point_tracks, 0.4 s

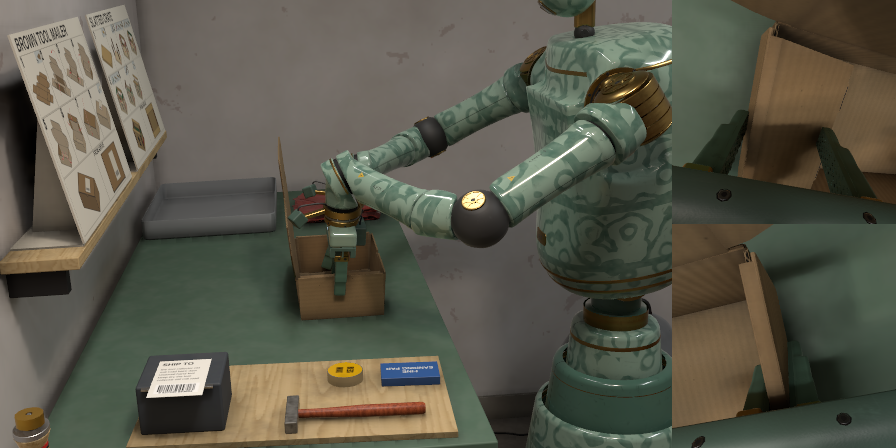R -19 80 1943, -32 92 24, -6 -28 96, 9. L 5 103 1706, -5 90 43, -7 -43 90, 65. Base. Camera 641, -5 -96 -28
0: (344.1, 209.0, 1.914)
1: (326.5, 262.8, 1.929)
2: (325.9, 258.6, 1.957)
10: (340.6, 220.1, 1.655)
11: (335.9, 267.2, 1.744)
12: (339.1, 289.1, 1.668)
base: (0.000, 0.000, 0.000)

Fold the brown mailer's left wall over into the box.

0: (344.0, 209.1, 1.914)
1: (326.5, 262.4, 1.933)
2: (326.0, 259.5, 1.952)
10: (347.5, 228.7, 1.678)
11: (332.8, 282.7, 1.742)
12: (335.3, 295.3, 1.676)
